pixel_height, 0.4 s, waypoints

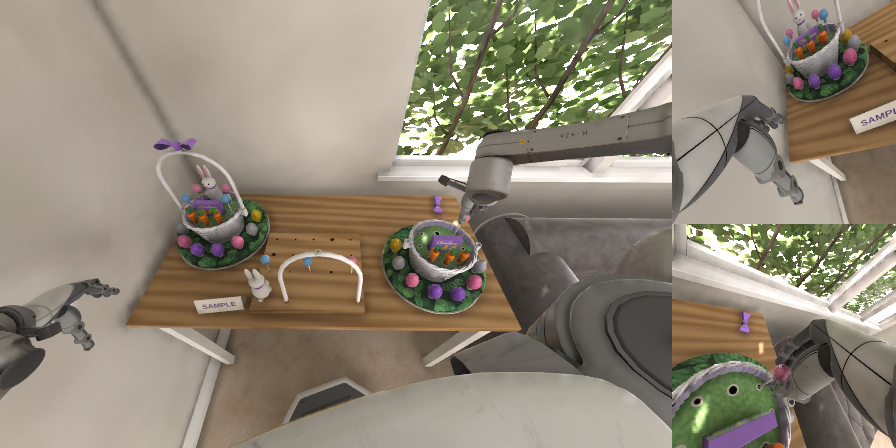R 389 502 471, 4 100 0, 68 -3 73, 23, tips 15 30 134, 26 69 136, 7 70 136, -11 45 66. L -543 536 185, 0 100 0, 30 0 -96, 104, tips 9 10 133, 25 -112 135, 6 -113 135, -11 -113 131. Base. Head -17 49. Camera 721, 0 75 66, 100 0 0

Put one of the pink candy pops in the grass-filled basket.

R463215216500500500485t500504499i500499500m500497499r500500500 L100315185500500500500 B500500500 E501500
